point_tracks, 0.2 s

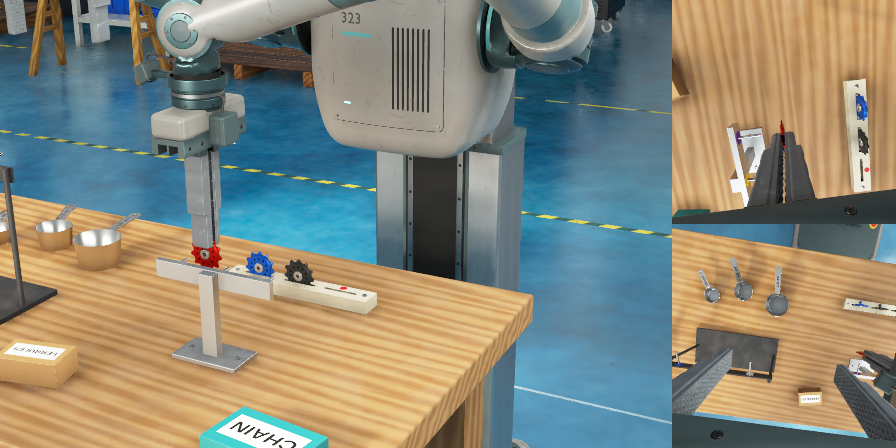R -354 -249 1400, 2 93 36, 88 15 -45, 128. L -160 14 1354, 1 94 35, 48 -31 82, 4. Camera 612, -2 -94 -35
0: (45.8, -70.2, 1.358)
1: (13.2, 22.8, 1.434)
2: (102.0, 31.2, 1.367)
10: (199.8, 140.3, 1.312)
11: (210.6, 231.4, 1.363)
12: (199.4, 237.5, 1.344)

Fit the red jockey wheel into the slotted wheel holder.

0: (46.4, -70.4, 1.358)
1: (13.5, 22.5, 1.434)
2: (102.4, 31.2, 1.367)
10: (242.1, 139.1, 1.334)
11: (250.7, 229.1, 1.385)
12: (241.9, 234.2, 1.368)
